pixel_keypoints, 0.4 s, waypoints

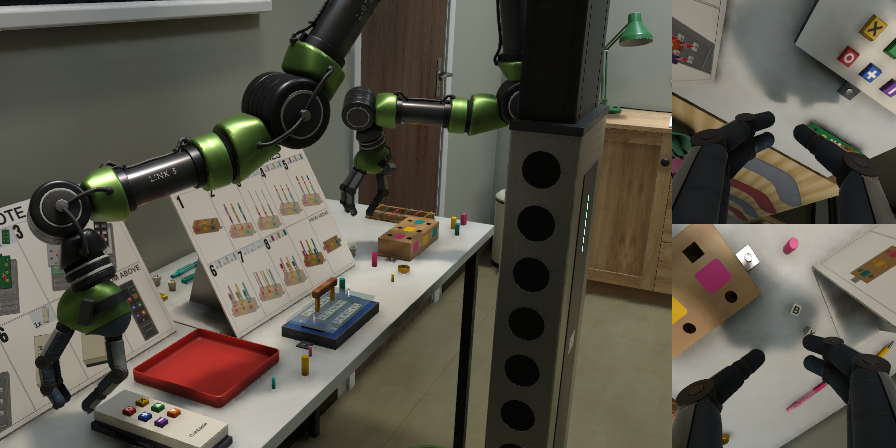R 58 -36 1716, -22 94 25, -81 -4 -59, 38, tips 0 -28 146, 12 27 147, -12 27 146. L -331 220 954, -23 97 4, 97 23 1, 18, tips 0 18 146, 12 -17 147, -12 -16 146. Base. Camera 604, 1 -95 -31

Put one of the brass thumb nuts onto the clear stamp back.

R520382587523449591512455589i500500500m500500500 L261619500258761500226750500t500499499i500500500m500500500 B500500500
